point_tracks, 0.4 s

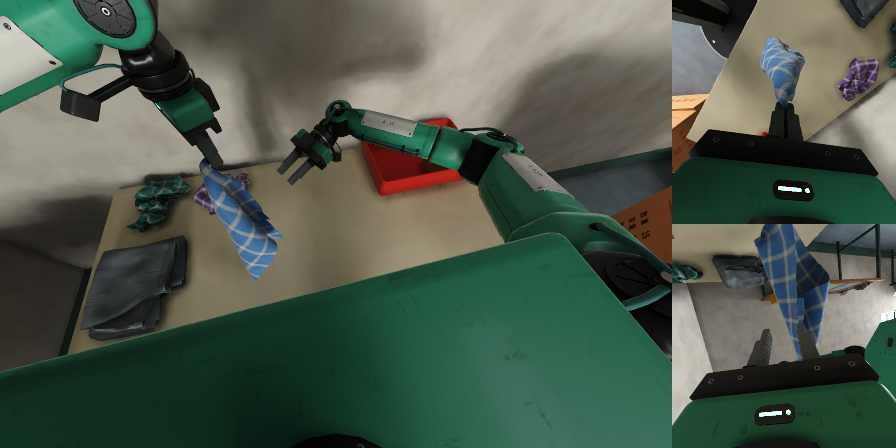R -132 -133 616, -69 72 1, 67 65 -37, 37. L -215 -116 399, 0 50 87, -69 -63 36, 2. Base. Head -14 60. Camera 800, 0 -49 -87
0: (317.0, 141.8, 0.615)
1: (280.2, 168.0, 0.626)
2: (292.6, 180.0, 0.605)
10: (168.6, 87.2, 0.295)
11: (209.0, 153.6, 0.403)
12: (215.3, 160.2, 0.395)
base: (0.000, 0.000, 0.000)
head: (-0.249, 1.049)

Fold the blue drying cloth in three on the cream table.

10: (168.7, 87.0, 0.295)
11: (208.8, 153.2, 0.403)
12: (215.7, 160.4, 0.395)
base: (0.000, 0.000, 0.001)
